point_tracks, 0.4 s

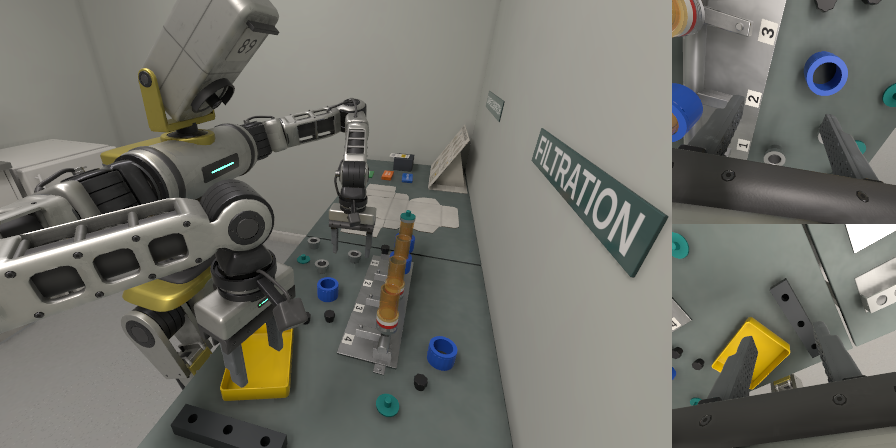R -103 176 416, -1 89 46, -55 38 -75, 55. L 40 69 831, -1 88 47, -97 -12 21, 74. Base. Camera 594, 1 -89 -46
0: (246.3, 283.5, 0.361)
1: (276.7, 337.4, 0.444)
2: (235.1, 377.3, 0.388)
10: (351.9, 207.7, 0.774)
11: (333.0, 246.6, 0.841)
12: (368.1, 251.5, 0.821)
base: (0.000, 0.000, 0.000)

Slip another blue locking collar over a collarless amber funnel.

0: (246.4, 283.6, 0.361)
1: (276.7, 337.4, 0.445)
2: (235.1, 377.3, 0.388)
10: (334.9, 219.6, 0.784)
11: (317.8, 263.7, 0.823)
12: (350.3, 255.8, 0.857)
